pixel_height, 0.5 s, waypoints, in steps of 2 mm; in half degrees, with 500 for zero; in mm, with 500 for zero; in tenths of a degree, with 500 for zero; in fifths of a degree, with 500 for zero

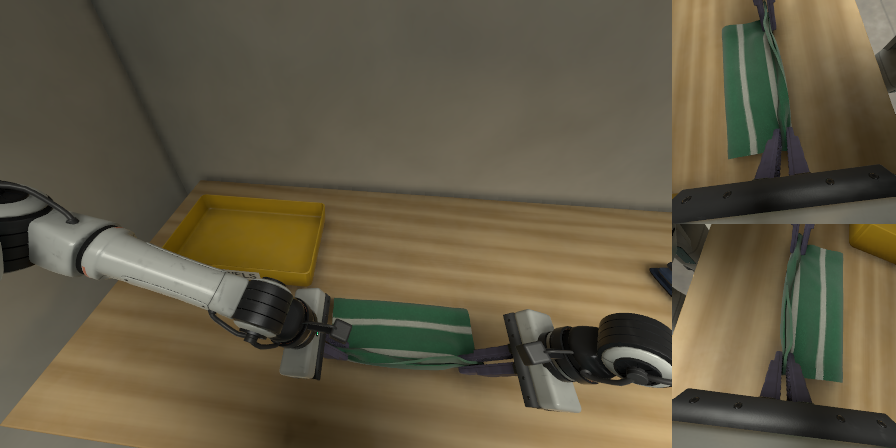R 253 549 169, -36 91 21, 11 -18 98, 8. L 10 548 196, 40 91 12, -11 18 -98, 11. Base. Head 6 45. Camera 1372, 0 70 71, 100 0 0

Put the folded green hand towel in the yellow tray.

R468362415499500499497 L339347415500500501495 B500500500
